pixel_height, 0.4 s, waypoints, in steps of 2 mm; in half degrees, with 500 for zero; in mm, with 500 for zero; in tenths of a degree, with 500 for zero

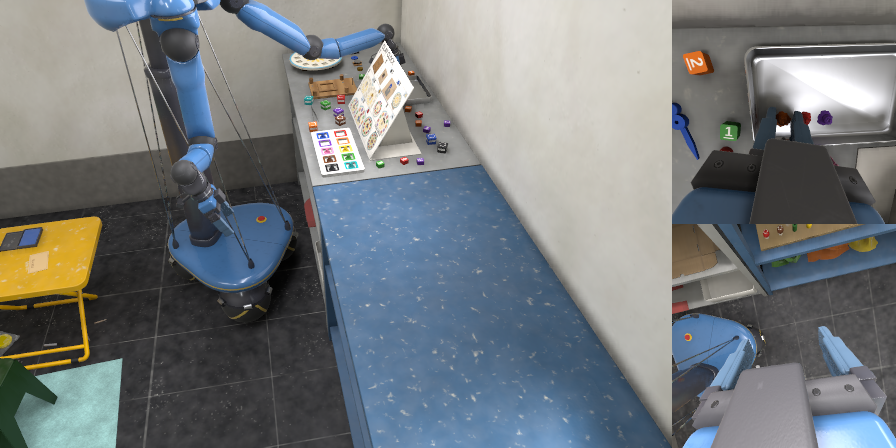R -388 1111 1385, 43 90 6, 14 0 -99, 94. L 237 1077 2279, 31 95 -2, -5 0 -100, 23. Base. Camera 1884, -3 63 77, 100 4 0

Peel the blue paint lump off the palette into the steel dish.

R227220387501500500500 L399077412500499500500 B500500500
